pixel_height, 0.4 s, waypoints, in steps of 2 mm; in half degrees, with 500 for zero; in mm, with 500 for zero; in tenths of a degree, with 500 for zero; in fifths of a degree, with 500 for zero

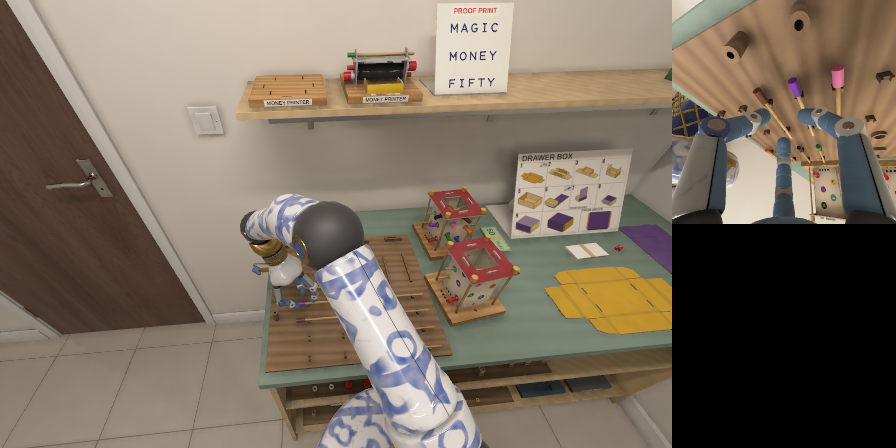R -90 689 438, 37 91 -17, 69 -14 71, 37, tips 0 -26 146, 23 13 146, -24 13 147. Base. Head -2 43. Camera 1563, 0 68 73, 100 0 0

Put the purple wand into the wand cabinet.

R298297431500513501501t500500500i500500500m500500500 B500500500 E500500
